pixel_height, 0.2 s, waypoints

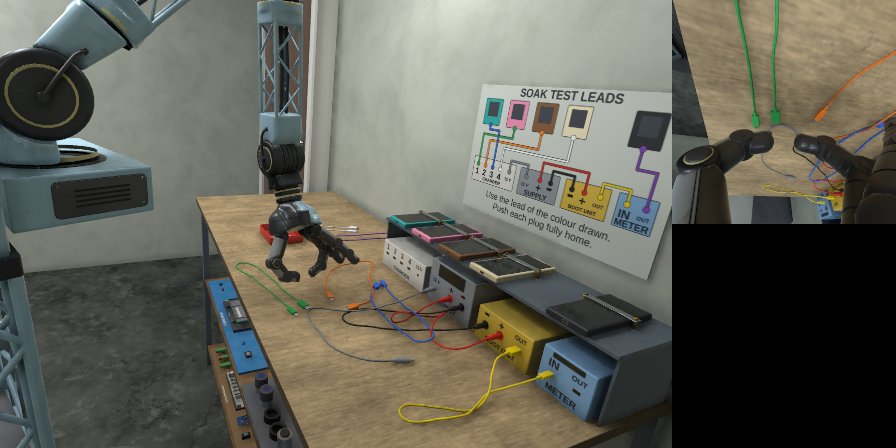R -43 427 872, 25 94 -25, 80 -6 59, 24, tips 0 -25 158, 30 124 157, 0 23 160, -30 125 157. Base. Camera 489, 2 32 95, 100 -7 0

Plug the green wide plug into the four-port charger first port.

R301278060499501501500t500500500i500500500m500500501r500500500 B500500500
